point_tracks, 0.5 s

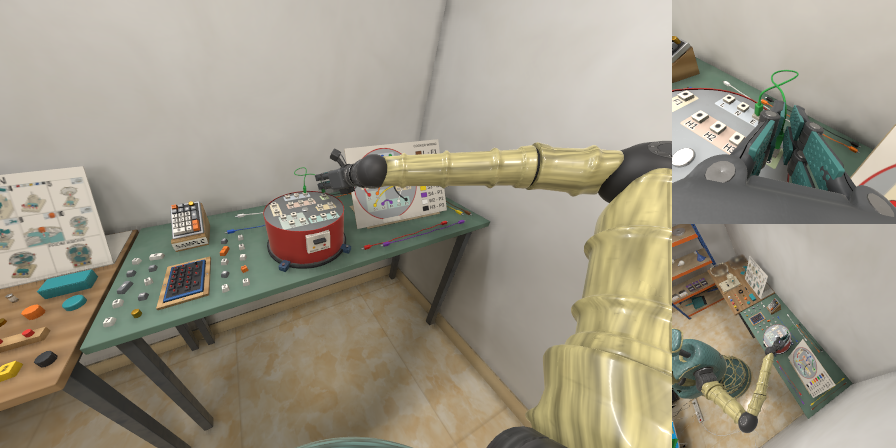R -43 -146 761, -60 -5 80, 75 -37 54, 10. Base. Head -18 34. Camera 494, 0 -83 -56
0: (344.6, 175.8, 0.666)
1: (318.7, 181.1, 0.753)
2: (325.7, 178.7, 0.770)
base: (0.000, 0.000, 0.000)
head: (-0.313, 0.593)

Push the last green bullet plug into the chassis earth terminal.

0: (346.2, 179.3, 0.666)
1: (321.3, 184.3, 0.756)
2: (326.0, 182.7, 0.767)
